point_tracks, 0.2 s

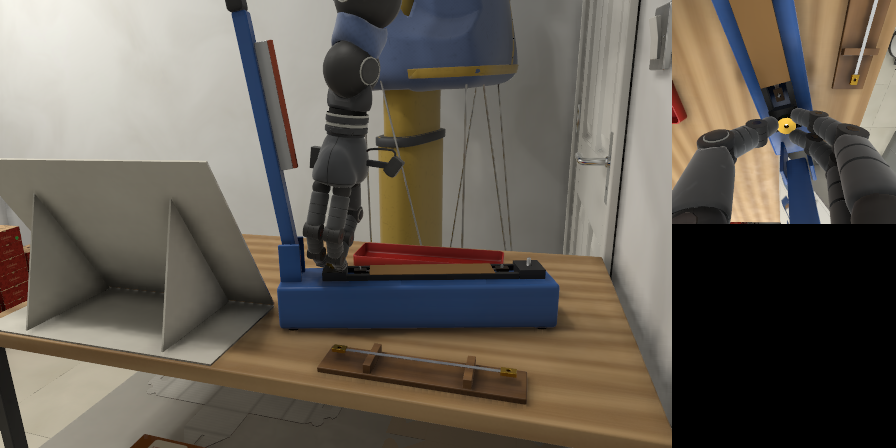R 0 42 778, -8 95 31, -39 26 -89, 14, tips 0 -19 176, 15 18 177, -15 18 178. Base. Camera 356, -4 -96 -27
0: (341.5, 172.6, 0.741)
1: (339.2, 247.6, 0.793)
2: (330.4, 254.6, 0.763)
3: (0.000, -0.019, 0.176)
4: (0.015, 0.018, 0.177)
5: (-0.015, 0.018, 0.178)
base: (0.000, 0.000, 0.000)

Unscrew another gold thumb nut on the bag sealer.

0: (341.7, 171.9, 0.745)
1: (335.3, 248.6, 0.788)
2: (333.5, 253.0, 0.768)
3: (0.000, -0.012, 0.173)
4: (0.015, 0.012, 0.176)
5: (-0.015, 0.012, 0.176)
